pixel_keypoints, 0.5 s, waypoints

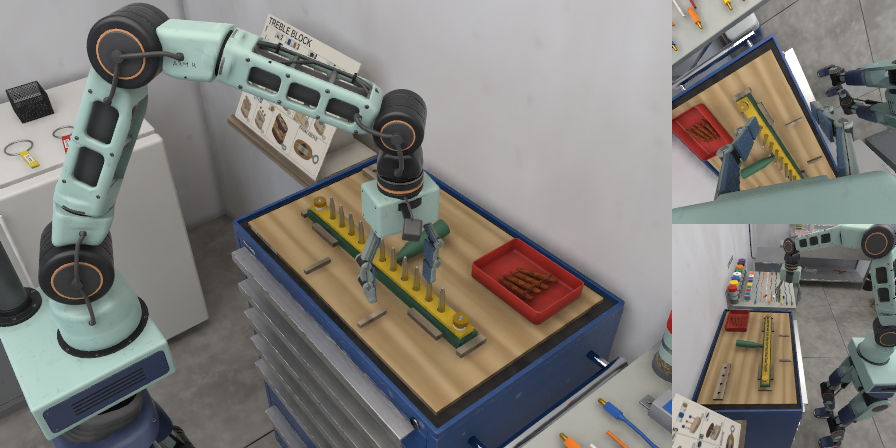R 99 87 1018, 6 78 63, -93 28 -26, 90. Base. Camera 905, -6 -78 -63

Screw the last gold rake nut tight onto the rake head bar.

done
